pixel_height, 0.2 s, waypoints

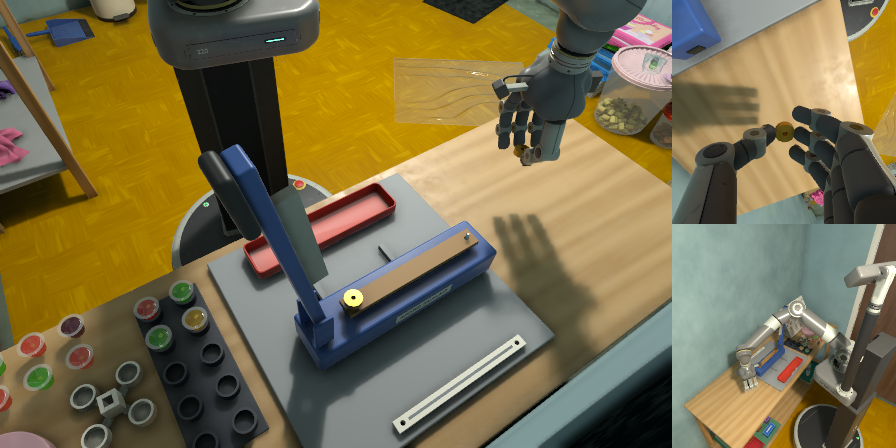R 338 555 594, 0 100 5, -9 -5 99, 22, tips 0 -22 175, 30 19 177, 0 23 178, -30 19 177. Base. Camera 686, 0 80 60, 100 0 0

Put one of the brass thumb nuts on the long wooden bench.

R521156093500497500485t500504498i500500500m500495499r500500500 B500500500
